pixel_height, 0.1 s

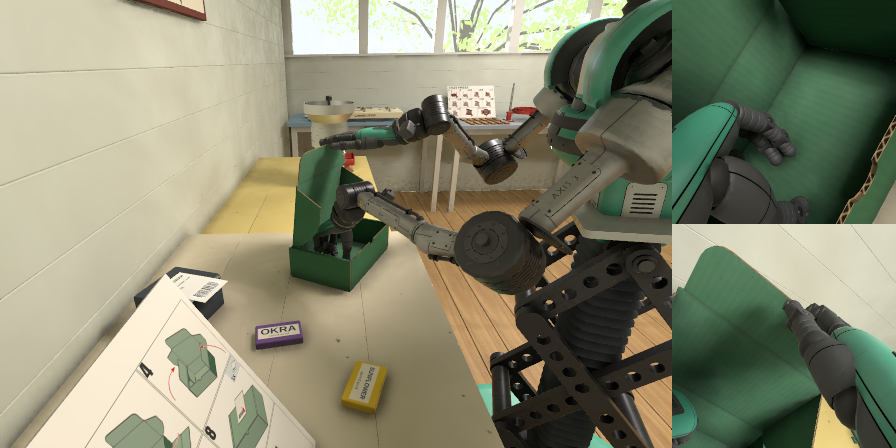R 41 240 869, -37 91 19, -81 -41 42, 30, tips 55 104 74, 27 145 95, 5 154 101, -18 146 96, -40 123 85. L -1 451 818, 3 100 -5, 54 -6 -84, 37, tips 15 -21 124, 24 -72 126, 6 -73 125, -10 -40 66, -22 -39 60. Base. Camera 470, -1 40 92, 100 1 0

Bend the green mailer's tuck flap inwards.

R353179208499500498499t501499501i500498503m500499501r500499502l500500500 L338268001496499497505t500500500i499493501m500498502r499500500l500500500 B500500500
